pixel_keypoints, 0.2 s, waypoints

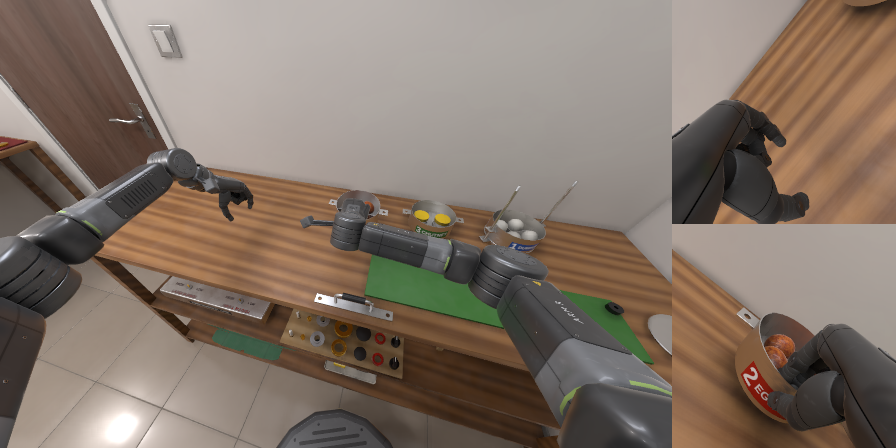R 44 -8 706, 8 38 92, 17 -91 37, 0, tips 16 37 124, 21 51 125, 4 48 123, -13 49 122, -28 60 109. L -294 -40 690, -1 73 68, -57 55 -60, 35, tips 15 -12 124, 15 -81 125, 6 -43 74, -10 -40 66, -21 -39 60. Base. Head -6 39. Camera 540, 1 -73 -68

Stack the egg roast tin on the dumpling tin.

R513459475512491479513483479t502539478i498477488m501496498r502492496l501500500 L392428500396487496413471504t500500500i500500500m500500499r500500500l499500499 B500499500 E500500
